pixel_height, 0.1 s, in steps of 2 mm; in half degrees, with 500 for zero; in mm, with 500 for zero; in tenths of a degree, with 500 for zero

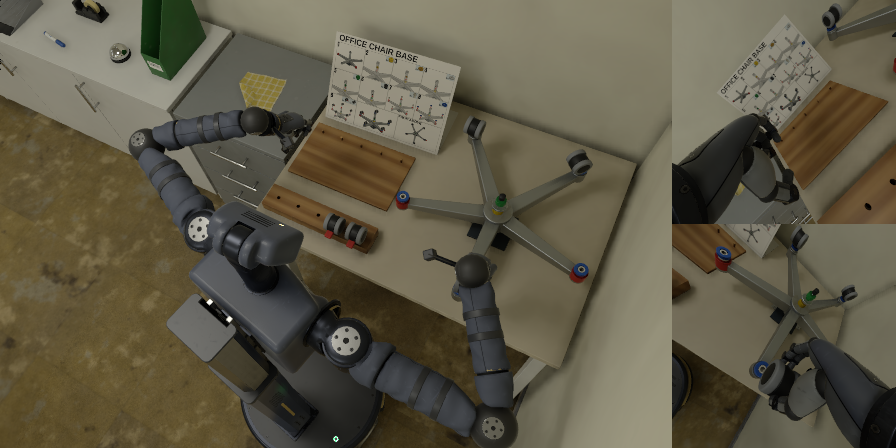R 187 1323 509, -9 97 -22, 45 24 86, 46, tips 15 18 124, 24 78 125, 6 79 126, -10 43 56, -22 42 51. L -250 1309 965, 0 100 0, -68 0 -73, 28, tips 16 -17 107, 16 -77 107, 6 -43 74, -10 -40 66, -21 -39 60. Base. Camera 2300, -9 88 46, 99 11 0

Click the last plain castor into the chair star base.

R460281485499500498485t505547481i498474493m500473491r500500500l501499501 L298142496500500500501t499501500i500500500m500500499r500500500l500500500 B500500500
